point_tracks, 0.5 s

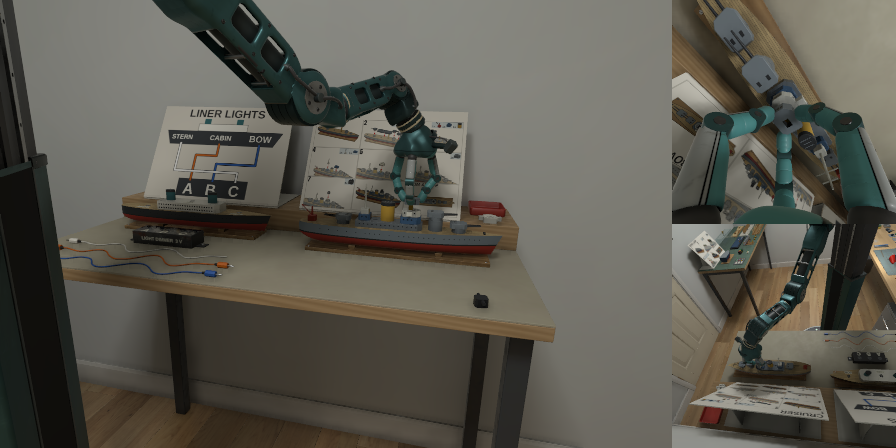R 174 -62 979, -2 97 25, -98 3 -21, 27, tips 0 -21 151, 19 11 152, -19 11 152. Base. Camera 322, 2 -97 -26
0: (414.7, 142.7, 0.949)
1: (420.8, 195.8, 0.983)
2: (401.6, 196.1, 0.974)
3: (0.000, -0.021, 0.151)
4: (0.019, 0.011, 0.152)
5: (-0.019, 0.011, 0.152)
base: (0.000, 0.000, 0.000)

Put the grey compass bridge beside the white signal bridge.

0: (414.3, 148.5, 0.952)
1: (417.3, 201.2, 0.985)
2: (404.3, 201.5, 0.979)
3: (0.000, -0.011, 0.147)
4: (0.002, 0.001, 0.142)
5: (-0.004, 0.004, 0.144)
